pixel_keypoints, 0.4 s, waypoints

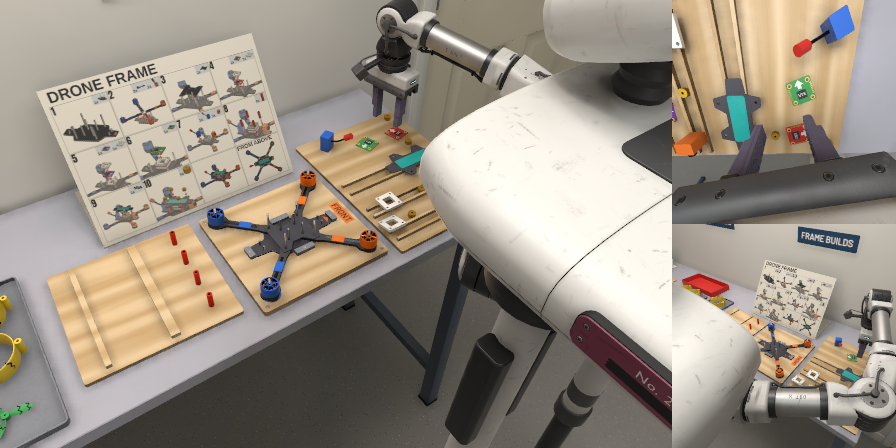R 114 -240 1255, -2 72 70, -72 -49 48, 48. Base. Camera 800, 2 -71 -70

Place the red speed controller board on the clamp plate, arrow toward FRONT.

R568265550575343548552326546
